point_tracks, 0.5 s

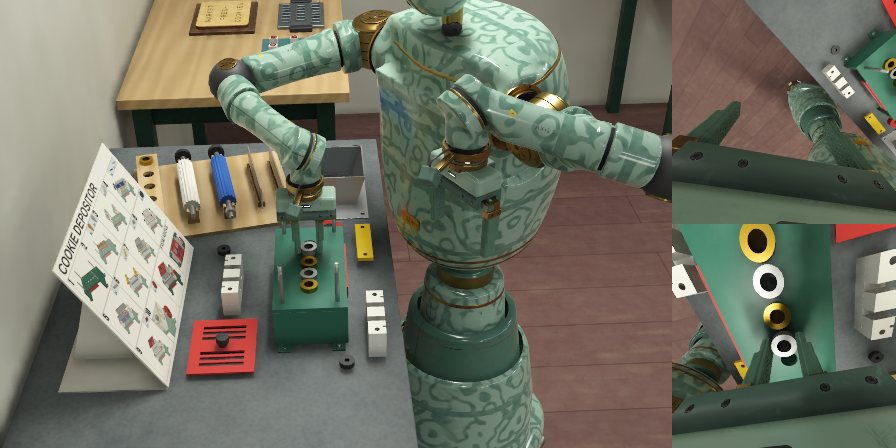R -53 42 1768, 3 83 56, -100 4 0, 31. L 192 9 1403, 3 83 56, -54 -46 71, 110. Base. Camera 1125, -2 -83 -56
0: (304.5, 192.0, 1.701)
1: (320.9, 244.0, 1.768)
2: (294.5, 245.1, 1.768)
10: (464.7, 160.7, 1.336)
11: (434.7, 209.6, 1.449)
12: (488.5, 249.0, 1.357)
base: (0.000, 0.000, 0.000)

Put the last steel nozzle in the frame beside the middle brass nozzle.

0: (304.7, 196.7, 1.706)
1: (318.3, 248.6, 1.774)
2: (297.4, 249.5, 1.774)
10: (464.7, 160.7, 1.336)
11: (434.8, 209.6, 1.449)
12: (488.6, 249.0, 1.357)
